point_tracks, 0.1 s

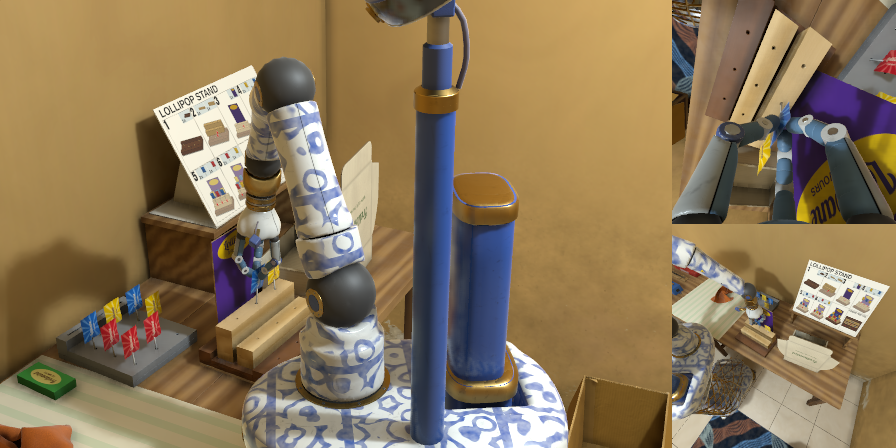R -165 97 1808, -9 89 44, -85 -30 43, 7, tips 0 -14 147, 9 6 145, -8 6 144. Base. Camera 1038, 0 -90 -43
0: (258.5, 217.9, 1.755)
1: (260.7, 272.0, 1.802)
2: (250.0, 267.7, 1.814)
3: (0.000, -0.014, 0.147)
4: (0.009, 0.006, 0.145)
5: (-0.008, 0.006, 0.144)
base: (0.000, 0.000, 0.000)

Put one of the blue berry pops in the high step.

0: (260.9, 220.1, 1.757)
1: (258.3, 272.9, 1.807)
2: (250.4, 269.2, 1.815)
3: (0.000, -0.003, 0.141)
4: (0.008, -0.002, 0.142)
5: (-0.009, -0.001, 0.143)
